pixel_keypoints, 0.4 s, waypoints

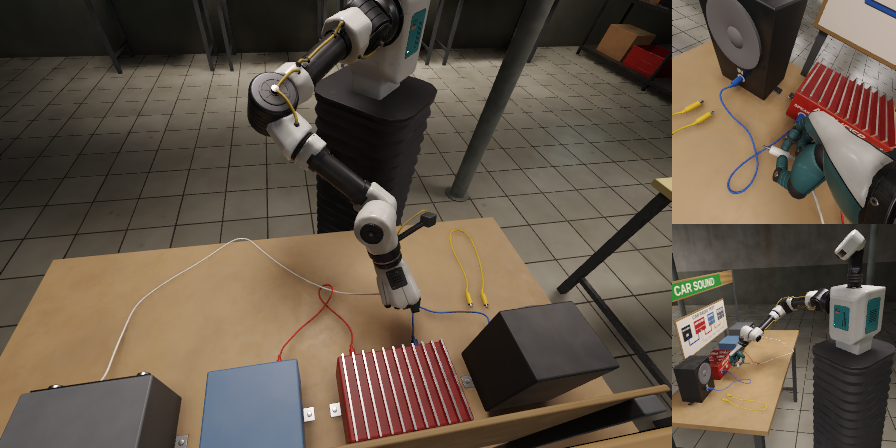R 162 166 714, 21 43 88, 30 82 -48, 1, tips 18 33 107, 19 53 109, 7 45 62, -10 43 55, -22 42 51. Base. Camera 716, 3 -67 -74

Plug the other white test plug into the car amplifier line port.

R558580510571616475572625475t501516489i506477480m500500500r500500501l500500500 B500500500
